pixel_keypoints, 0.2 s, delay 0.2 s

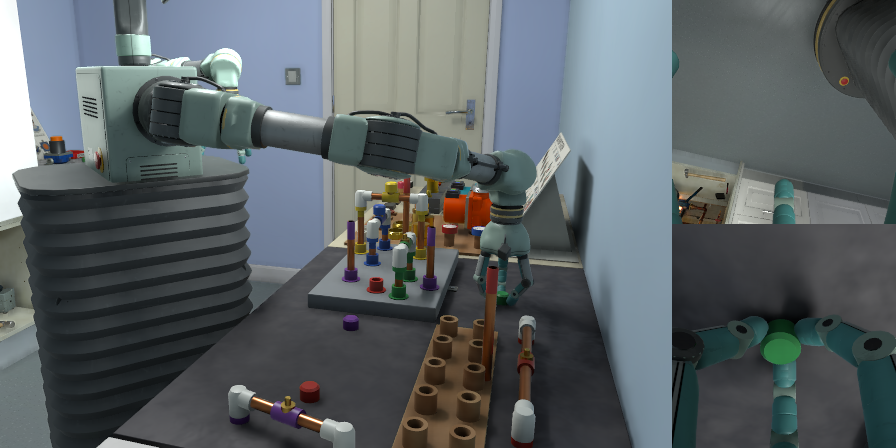R 319 139 1143, 0 97 25, -69 -18 70, 22, tips 0 -21 146, 15 8 146, -16 10 146. L -292 -189 1631, 0 97 25, 53 21 -82, 142, tips 0 82 147, 71 -41 147, -71 -41 147. Base. Camera 441, 0 -97 -25

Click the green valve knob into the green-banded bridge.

R662453483663548488651543480t500515494i483490490m517489490 L392331500 B500500500
